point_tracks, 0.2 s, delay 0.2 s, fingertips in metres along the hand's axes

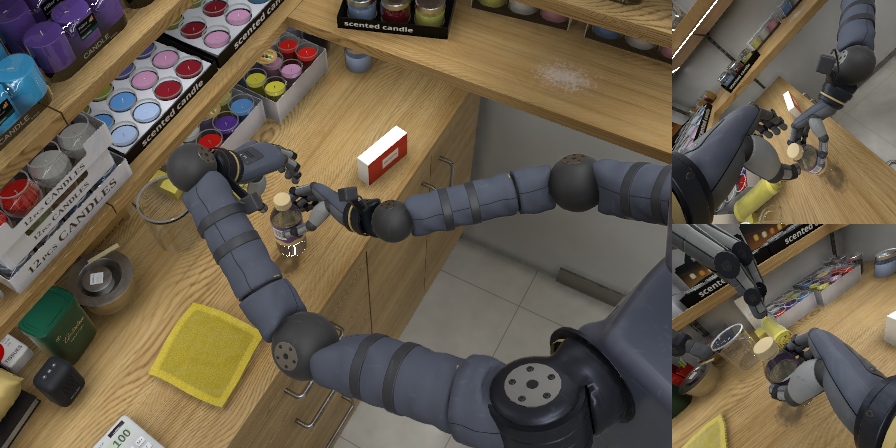R -93 -9 1369, -83 44 34, -19 -80 57, 47, tips 15 17 124, 20 78 125, 4 80 125, -13 78 121, -27 87 109. L -101 -56 1268, 16 47 87, -66 70 -26, 59, tips 15 -10 125, 21 -84 126, 4 -84 125, -12 -85 122, -27 -84 111. Camera 1211, -7 -57 -82
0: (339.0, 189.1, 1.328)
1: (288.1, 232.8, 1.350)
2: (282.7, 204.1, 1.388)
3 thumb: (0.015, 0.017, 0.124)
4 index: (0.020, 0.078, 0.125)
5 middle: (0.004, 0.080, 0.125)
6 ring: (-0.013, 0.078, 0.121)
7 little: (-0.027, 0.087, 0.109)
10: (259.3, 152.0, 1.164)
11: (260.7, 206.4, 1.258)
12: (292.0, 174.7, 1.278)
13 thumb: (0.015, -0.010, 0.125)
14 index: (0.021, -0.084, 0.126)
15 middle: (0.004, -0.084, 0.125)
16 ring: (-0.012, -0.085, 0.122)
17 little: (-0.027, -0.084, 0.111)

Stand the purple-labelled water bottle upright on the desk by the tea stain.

0: (339.4, 193.0, 1.336)
1: (288.6, 233.7, 1.361)
2: (284.0, 211.5, 1.391)
3 thumb: (0.017, 0.042, 0.118)
4 index: (0.020, 0.063, 0.123)
5 middle: (0.004, 0.071, 0.124)
6 ring: (-0.012, 0.074, 0.121)
10: (268.7, 147.3, 1.197)
11: (260.7, 203.6, 1.284)
12: (296.1, 178.8, 1.309)
14 index: (0.021, -0.085, 0.126)
15 middle: (0.004, -0.085, 0.125)
17 little: (-0.027, -0.087, 0.109)
